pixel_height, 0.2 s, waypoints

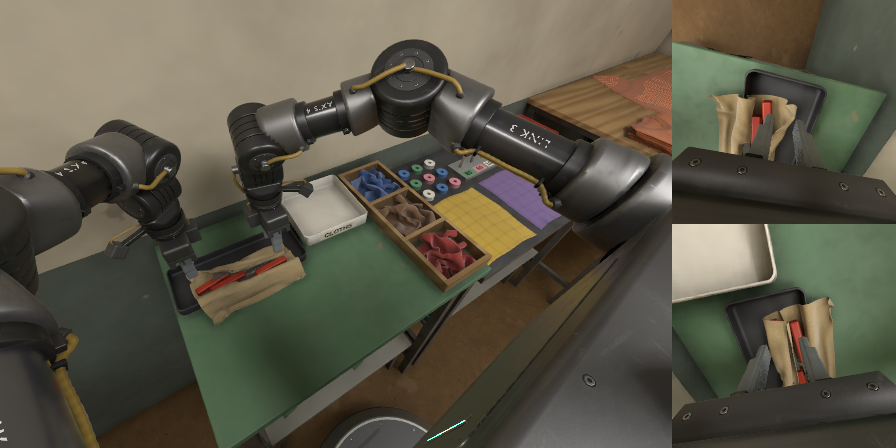R -120 540 440, 1 100 0, 54 0 -84, 39. L -285 545 364, 0 100 0, -54 0 84, 26. Base. Camera 615, 3 74 67, 100 -5 0

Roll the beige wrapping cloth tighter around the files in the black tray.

R273245061500502501478 L188267052500501500497
